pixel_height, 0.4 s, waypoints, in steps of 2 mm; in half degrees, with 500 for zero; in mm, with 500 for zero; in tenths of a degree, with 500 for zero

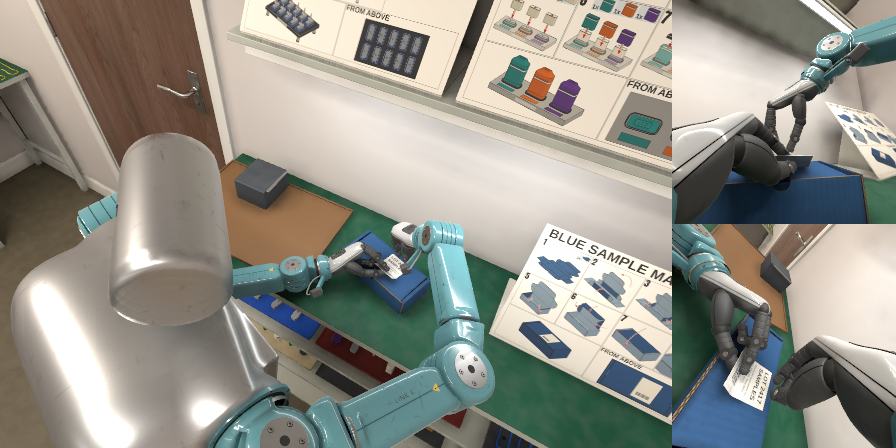R 198 819 624, 13 99 9, -45 -2 89, 4, tips 15 37 124, 21 57 126, 4 57 125. L 148 841 592, 90 38 -19, -42 66 -62, 0, tips 16 -41 123, 16 -53 125, 6 -44 66. Base. Camera 1741, 3 75 66, 100 -3 0

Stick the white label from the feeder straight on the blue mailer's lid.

R400258448500500500499i501500499m500500500 L383269450500500500501t501497499i500503499m500500499
